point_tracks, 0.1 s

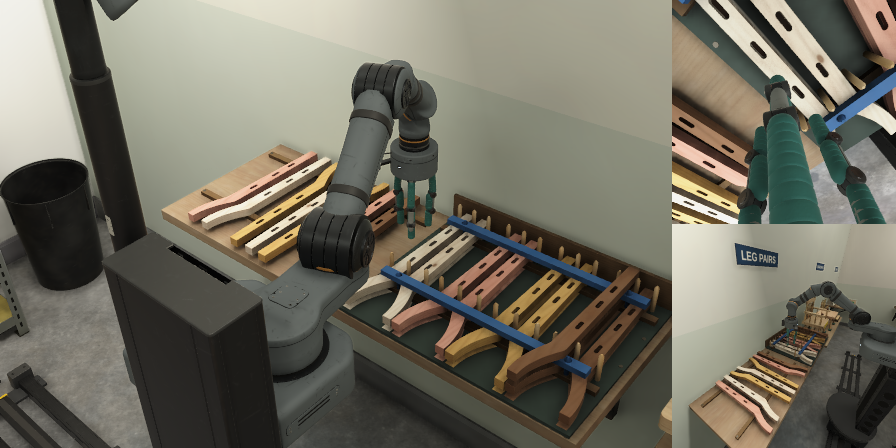R 172 -1 1793, 5 82 56, 74 35 -57, 55. Base. Camera 1159, -5 -82 -57
0: (412.9, 176.1, 1.725)
1: (399.1, 216.6, 1.814)
2: (426.1, 228.3, 1.771)
base: (0.000, 0.000, 0.000)

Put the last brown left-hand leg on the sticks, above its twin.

0: (391.0, 167.7, 1.760)
1: (378.4, 207.6, 1.850)
2: (404.4, 219.0, 1.808)
